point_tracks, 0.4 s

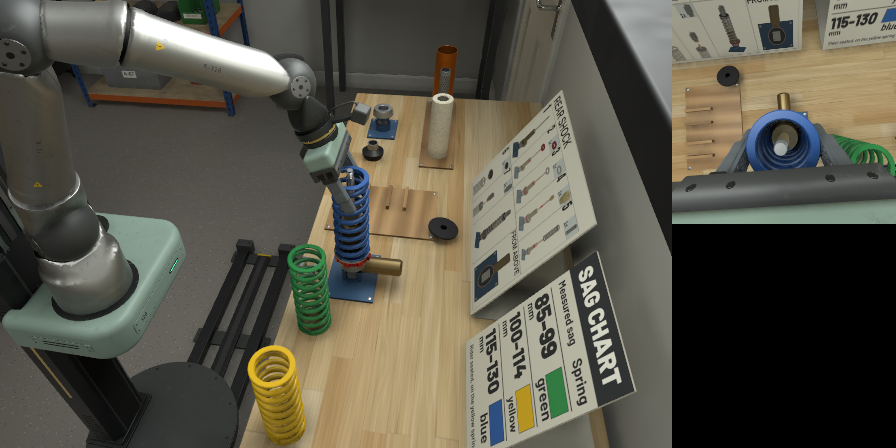R 29 -57 902, 44 71 55, -21 67 -71, 69. Camera 800, -4 -73 -68
0: (320.8, 137.2, 0.837)
1: (355.8, 176.1, 0.934)
2: (346.7, 207.7, 0.871)

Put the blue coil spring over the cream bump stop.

0: (320.5, 136.7, 0.836)
1: (356.5, 172.9, 0.939)
2: (345.7, 210.4, 0.864)
